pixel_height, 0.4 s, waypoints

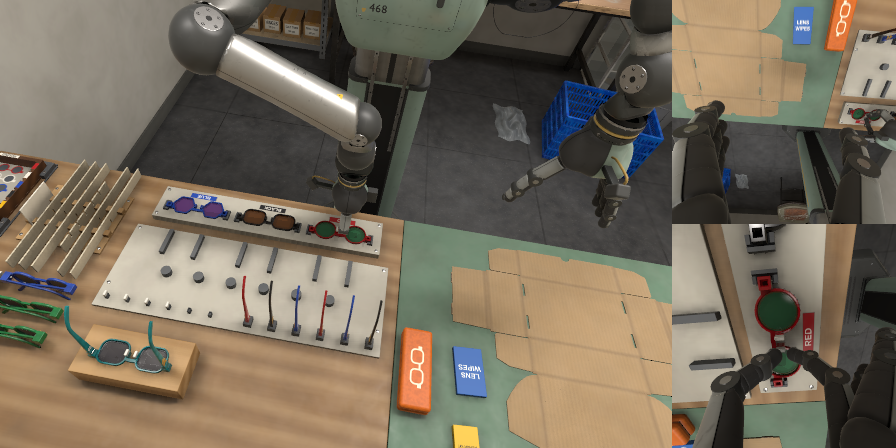R 81 773 601, 1 100 0, 16 0 99, 4, tips 0 -11 143, 23 99 133, 0 11 146, -23 93 137. L 401 489 448, 0 100 0, -99 0 16, 126, tips 0 76 145, 23 -74 147, 0 -74 147, -23 -74 147. Base. Camera 815, 6 79 61, 100 -8 0

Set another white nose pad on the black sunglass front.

R335220070500500500516t500491502i500504496m500506500r500506496 L557200327 B500500500
